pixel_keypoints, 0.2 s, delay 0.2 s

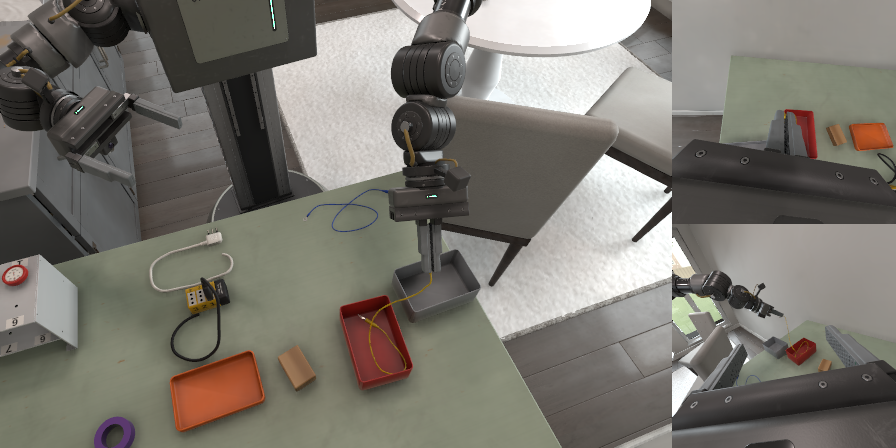R -268 -110 628, 93 36 -9, -35 78 -52, 110. L 147 62 672, 8 99 14, -99 9 -6, 3. Camera 846, -1 -56 -83

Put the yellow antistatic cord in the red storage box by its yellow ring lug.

R243343500 L589451510587566510598565510
